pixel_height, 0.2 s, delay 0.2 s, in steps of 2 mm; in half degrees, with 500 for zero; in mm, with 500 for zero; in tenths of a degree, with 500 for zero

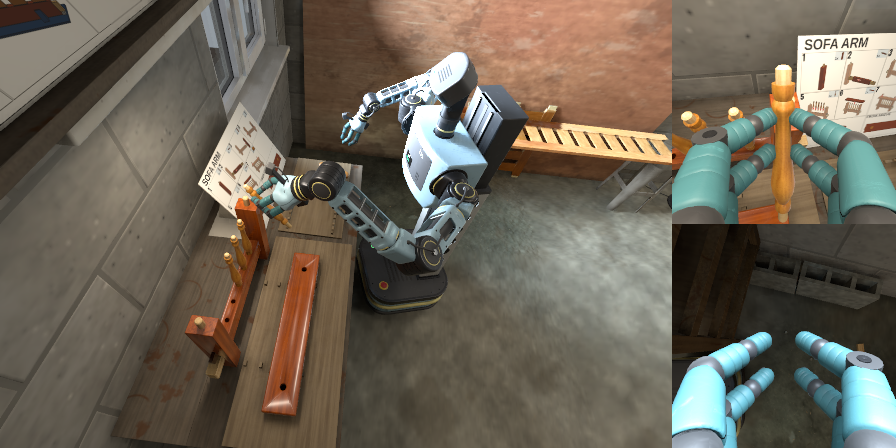R 104 1001 1276, -44 89 -7, -16 0 99, 19, tips 18 -18 131, 19 18 131, -19 17 131, -19 -17 131. L -159 637 554, -75 61 26, 27 -7 96, 7, tips 19 11 130, 19 -12 131, -19 -14 131, -19 12 131. Base. Camera 1742, 4 80 60, 100 -5 0

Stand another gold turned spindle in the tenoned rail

R346139371t500500500i500500500m500500500r500499500 L236218578507502535493t500487494i500521489m500523489r500478489 B500500500
